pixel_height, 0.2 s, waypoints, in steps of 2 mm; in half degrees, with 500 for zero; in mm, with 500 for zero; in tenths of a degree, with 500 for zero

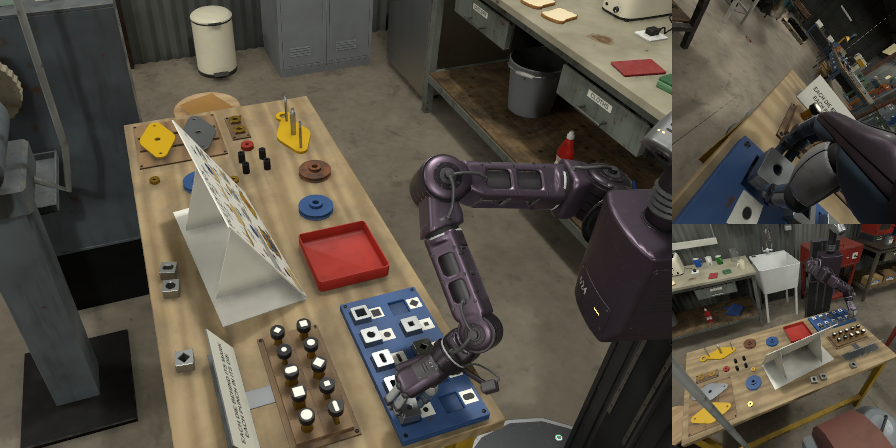R 135 974 642, -12 99 6, -94 -10 -32, 30, tips 13 17 104, 20 60 106, 6 60 105, -8 35 48, -18 34 43. Base. Camera 1843, 0 65 76, 100 -1 0

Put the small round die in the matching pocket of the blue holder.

R407405435500500500485t503524493i498486497m499489496r500500500l500501499 B500500500
